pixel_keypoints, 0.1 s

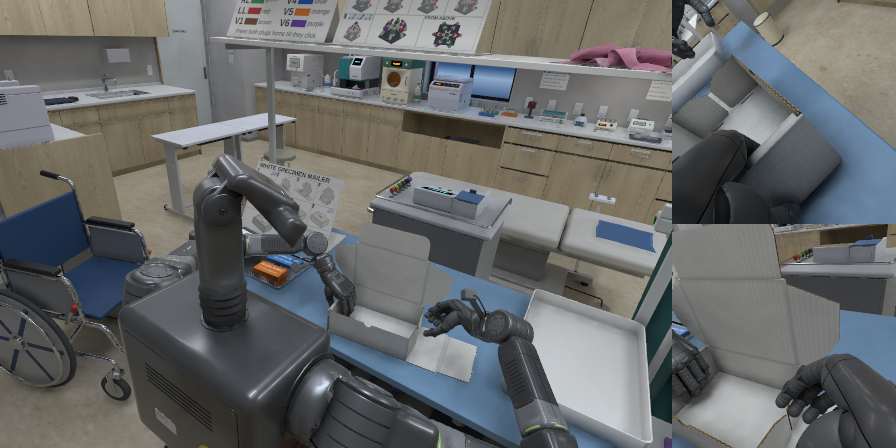R 235 251 977, -70 48 52, 29 -47 83, 44, tips 15 17 124, 21 76 125, 4 76 125, -13 77 122, -28 79 110. L 3 271 1176, -2 91 42, -78 -28 56, 3, tips 16 -44 123, 21 -63 125, 4 -60 124, -13 -57 121, -27 -61 109. Base. Camera 788, 4 -89 -45

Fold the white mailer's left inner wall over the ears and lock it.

R629621484589667488594639494t499499500i500500501r500500500l499499500 L501581500499630498502634502t502470483i499517494m501510496r500504498l500500500 B500500500
